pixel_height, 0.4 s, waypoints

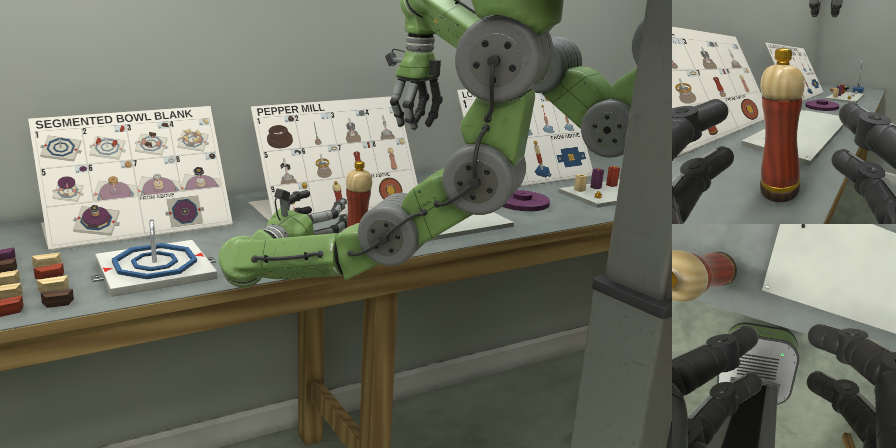R 177 329 1569, -1 100 1, 71 0 71, 32, tips 18 -24 146, 18 24 146, -18 24 146, -18 -24 146. L -18 475 1405, 56 -14 82, 83 0 -56, 72, tips 18 44 146, 18 -45 146, -18 -44 146, -18 43 146. Base. Camera 603, 1 34 94, 100 -2 0

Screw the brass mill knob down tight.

R418118276499500499499t500500500i500500500m500501500r500500500 L323206128500500500500t500501500i500500500m500500500r500500500 B500500500
